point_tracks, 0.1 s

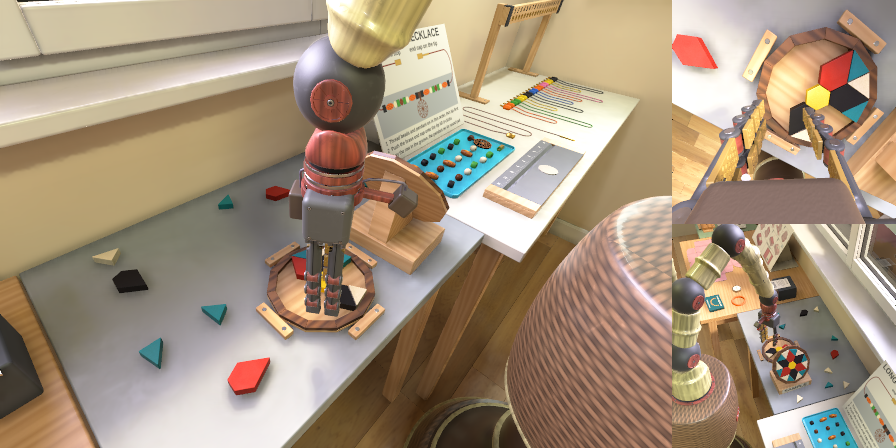R -13 88 485, -6 76 64, 14 -63 76, 48. Camera 1202, 5 -77 -64
0: (329.7, 219.8, 0.408)
1: (321.4, 304.1, 0.459)
2: (329.3, 267.1, 0.511)

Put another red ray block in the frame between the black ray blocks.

0: (300.4, 238.2, 0.380)
1: (298.0, 326.2, 0.431)
2: (304.0, 284.1, 0.483)
